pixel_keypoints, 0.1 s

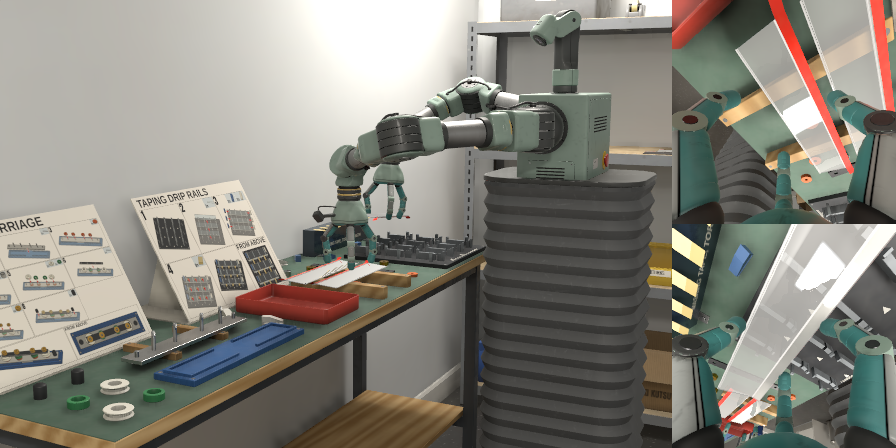R 150 -31 2684, -8 99 7, 92 10 -39, 92, tips 0 -56 147, 45 27 147, -46 27 147. L 34 89 2193, 1 99 13, -88 -5 47, 106, tips 0 61 146, 53 -31 147, -53 -31 147. Base. Camera 505, 0 -99 -16

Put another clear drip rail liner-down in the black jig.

R547441501533499504563501503t500503500i498497500m502497500 L512490501490558501537564500t500500500i500500500m500500500 B500500500
